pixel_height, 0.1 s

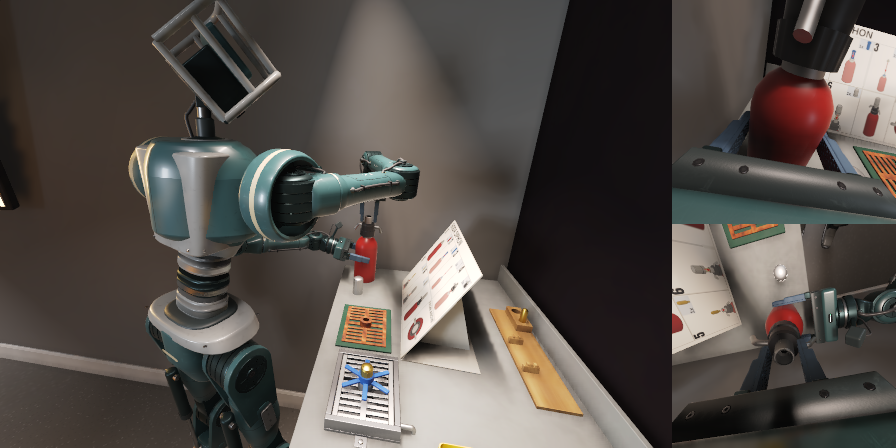R 131 329 1073, 1 100 0, -99 1 16, 36. L 136 474 1074, 97 18 -16, -17 0 -99, 83. Base. Camera 573, 1 31 95, 100 -4 0

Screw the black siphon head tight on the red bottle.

R368217244500500500464 L366254099500500500490 B500500500
